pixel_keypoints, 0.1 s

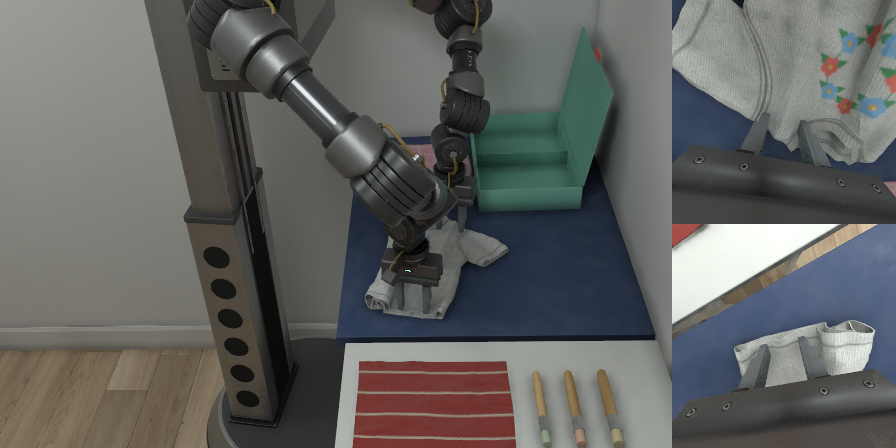R 155 160 1623, 9 81 58, -95 -11 30, 40. L 257 1 1833, 9 82 57, -93 -13 34, 40. Base. Camera 1093, -9 -81 -57

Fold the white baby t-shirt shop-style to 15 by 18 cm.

R574549501590623501564617500 L612434501601499500624503502 B500500500
